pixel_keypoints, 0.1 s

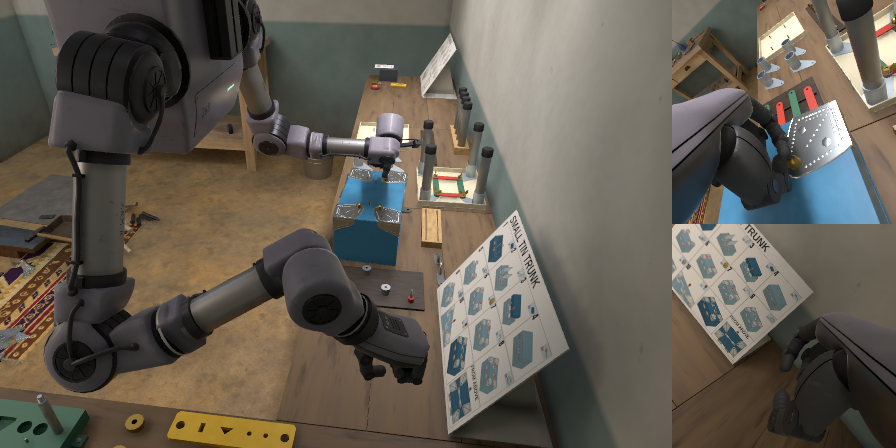R 83 216 670, 3 84 55, 98 -14 16, 10, tips 15 28 109, 22 64 109, 5 44 74, -11 40 66, -27 37 59. L 152 -148 1435, 0 84 55, 7 55 -84, 0, tips 13 -42 107, 21 -49 108, 5 -44 66, -12 -41 59, -27 -39 54. Base. Camera 1623, 0 -84 -55

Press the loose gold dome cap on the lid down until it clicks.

R559630500547723501564717500t500500500i500500500m500500500r500500500l500500500 L550374500548431497547424503t501516501i502484501m500500507r500501506l500501505
